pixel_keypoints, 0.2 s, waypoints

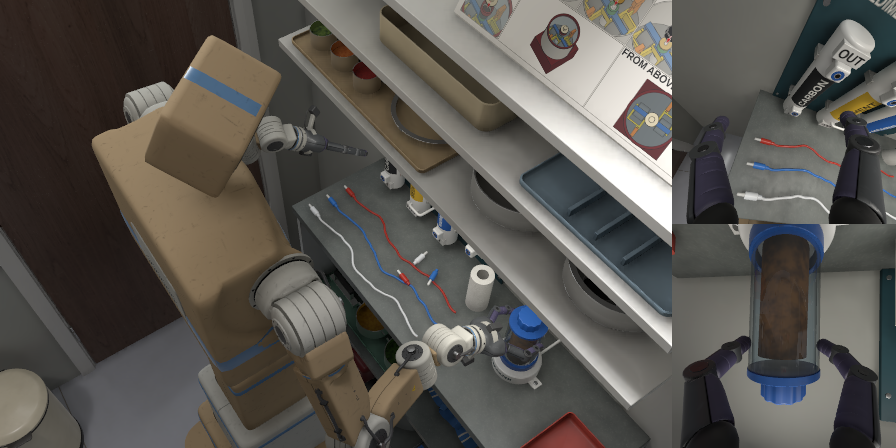R 407 228 1556, 83 -5 56, -42 -72 56, 77, tips 0 -47 146, 0 47 147. L 16 -199 1860, 72 5 70, 66 28 -70, 126, tips 0 75 146, 0 -74 147. Base. Camera 1556, -4 -60 -80

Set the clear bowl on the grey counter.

R647667500698681501675632499t500496500i500498500 B500500500
